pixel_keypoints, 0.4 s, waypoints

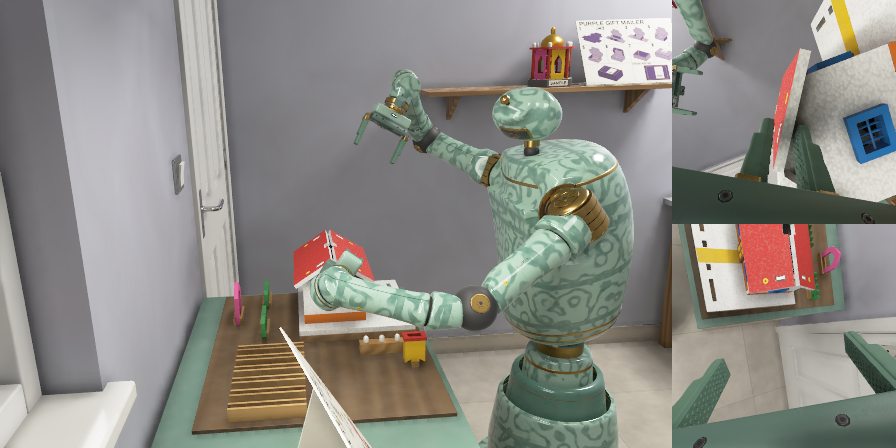R 113 -210 1726, -42 91 -8, -87 -42 -27, 110. L 27 103 1429, 16 -13 98, -52 83 20, 20. Base. Camera 1479, -3 -96 -28

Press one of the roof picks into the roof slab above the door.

R556333500 L500570473506578474516551477
